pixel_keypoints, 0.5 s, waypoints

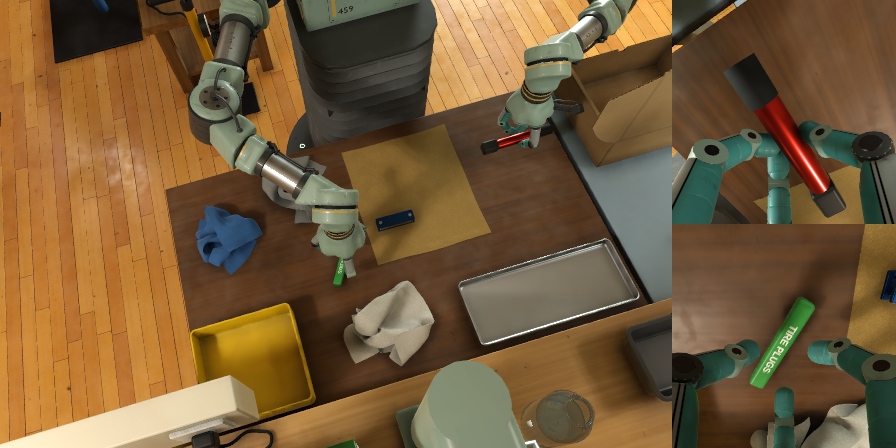R 17 66 1186, 8 41 91, 97 19 -17, 46, tips 0 -31 147, 26 16 146, -27 16 146. L 408 -199 1247, 7 41 91, 29 86 -42, 12, tips 0 22 147, 6 -8 142, -5 -9 143. Base. Camera 1953, -7 -41 -91

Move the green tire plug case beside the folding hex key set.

R504522528492549526524558525t500500500i500500500m500500500 L693317500682371502678360498t500476487i485514487m516515487 B500500500
